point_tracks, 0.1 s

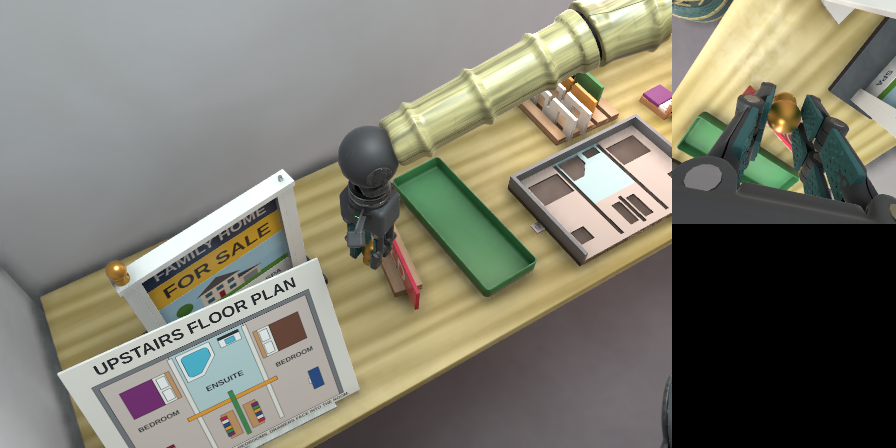R 59 40 1075, 6 58 81, -81 -44 37, 28. Base. Camera 1144, -6 -58 -81
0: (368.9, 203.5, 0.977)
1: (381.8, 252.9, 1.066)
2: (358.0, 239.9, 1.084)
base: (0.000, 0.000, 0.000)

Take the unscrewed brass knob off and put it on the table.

0: (386.4, 227.5, 0.997)
1: (389.5, 271.8, 1.089)
2: (382.2, 263.2, 1.100)
